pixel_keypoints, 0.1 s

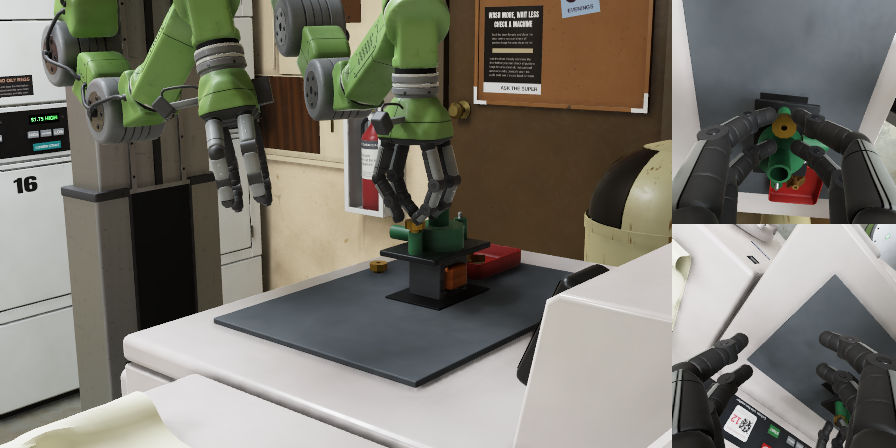R -106 -34 1078, 20 98 -3, 2 3 100, 68, tips 18 -42 147, 18 42 147, -18 42 146, -18 -42 147. L 104 -18 1183, 2 98 22, -79 -12 60, 13, tips 18 14 147, 18 -15 146, -18 -14 146, -18 15 146. Base. Camera 378, -2 -98 -22

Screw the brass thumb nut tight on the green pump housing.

R391309500406452498415459502t500499500m500501500r500499500 L578352501566488496589489506t500500500i500500500m500500500r500501500 B500500500
